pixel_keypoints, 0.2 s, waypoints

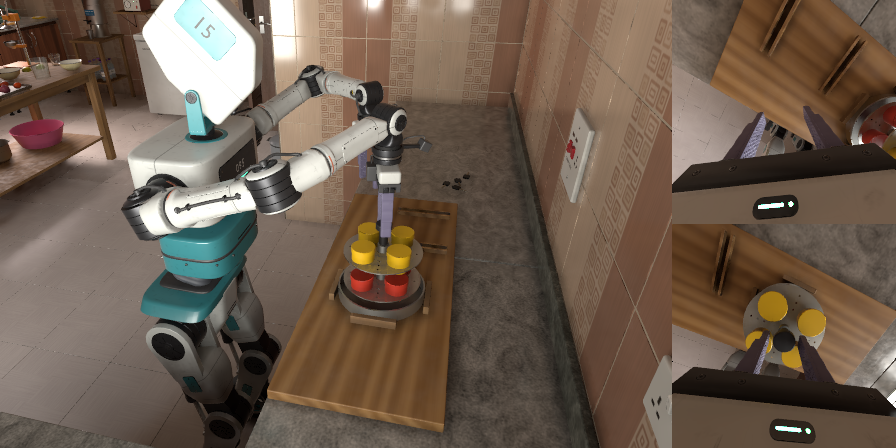R 115 2 1156, 1 86 51, 3 51 -86, 53. L 102 -136 1463, 4 85 53, 45 45 -77, 71. Base. Camera 832, -1 -86 -51

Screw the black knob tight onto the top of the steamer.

R549432500546494485548505515 L533375500541440500525423500 B500500500
